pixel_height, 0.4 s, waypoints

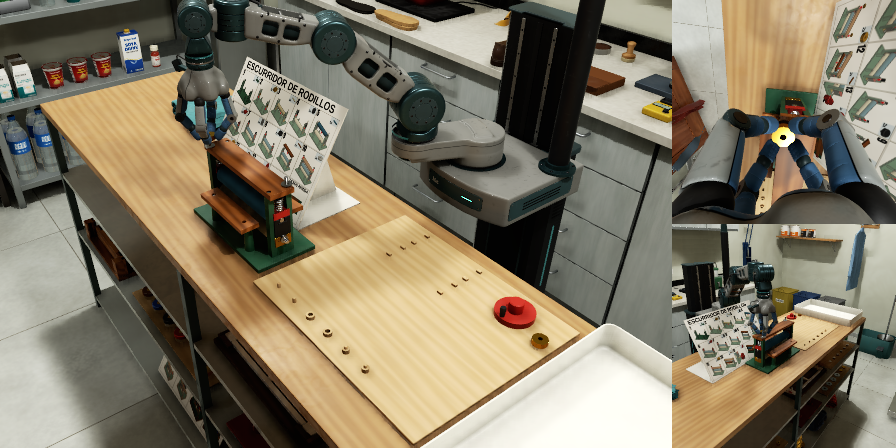R -289 666 1339, 0 100 0, 100 0 -4, 25, tips 0 -23 156, 22 0 156, 0 21 156, -22 0 156. Base. Camera 875, 0 56 83, 100 0 0

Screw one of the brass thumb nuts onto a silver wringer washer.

R209136201500500500485t500507497i487501493m499489495r512501495
